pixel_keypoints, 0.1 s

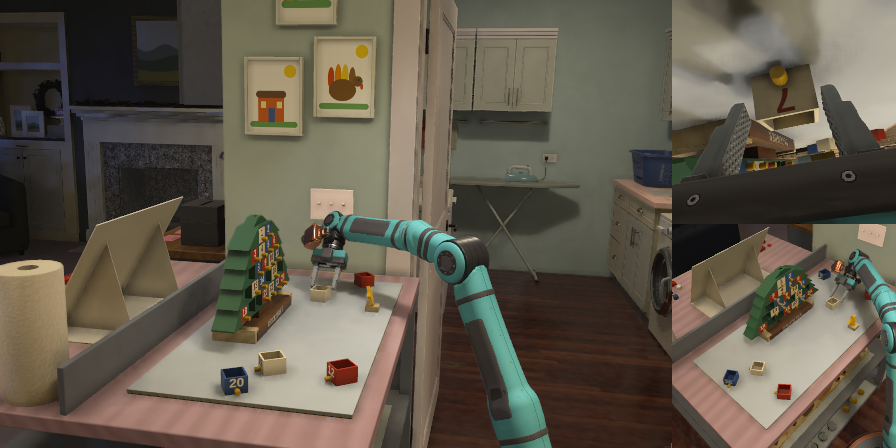R -40 195 2078, -21 84 -50, 96 6 -28, 59. Base. Camera 638, 2 -98 -19

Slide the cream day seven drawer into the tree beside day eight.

R493545498474593498497596498 B500500500
